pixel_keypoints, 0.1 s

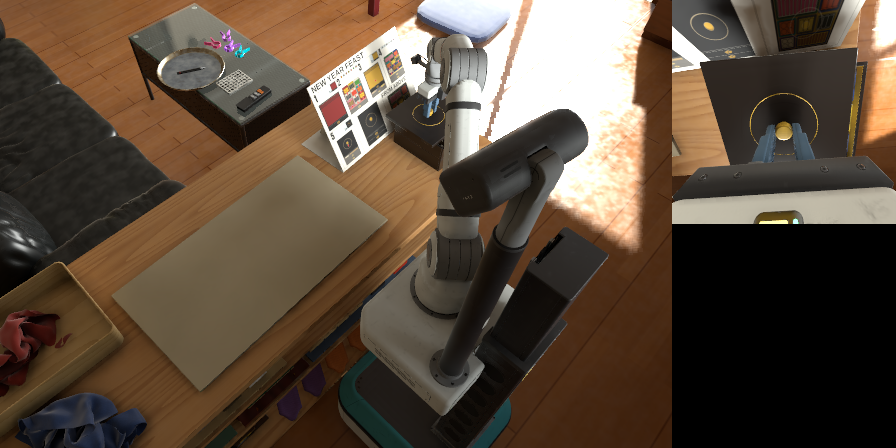R 297 -359 1687, 0 58 81, 71 -57 41, 23. Base. Camera 1308, 0 -59 -81

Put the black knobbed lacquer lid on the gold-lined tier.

R604282502596330505599326499
